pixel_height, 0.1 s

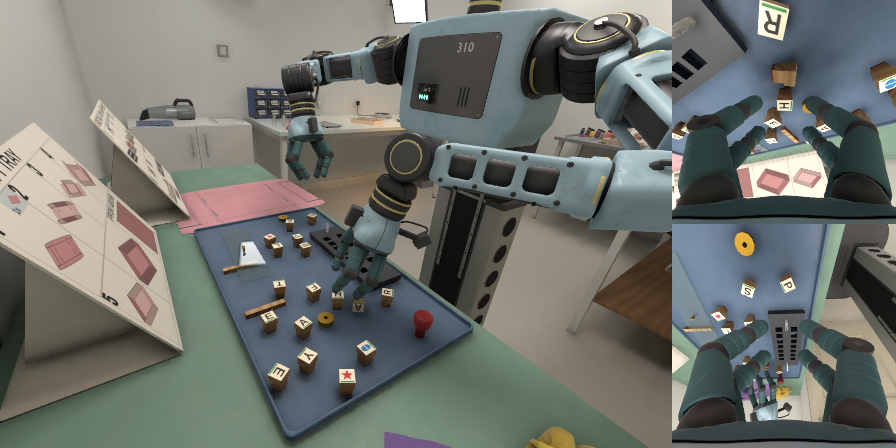R -49 222 731, 18 94 -29, 85 0 52, 30, tips 19 -23 131, 19 23 131, -19 23 131, -19 -23 131. L 36 305 419, -36 93 -1, 2 0 -100, 41, tips 18 29 131, 19 -29 131, -19 -28 131, -19 29 131. Base. Camera 374, 2 44 90, 100 -6 0

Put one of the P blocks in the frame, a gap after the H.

R310172152500500500501t500500500i500501501m500500500r500500500 L334269084500499506501t500500500i500499500m500500500r500500499 B500500500
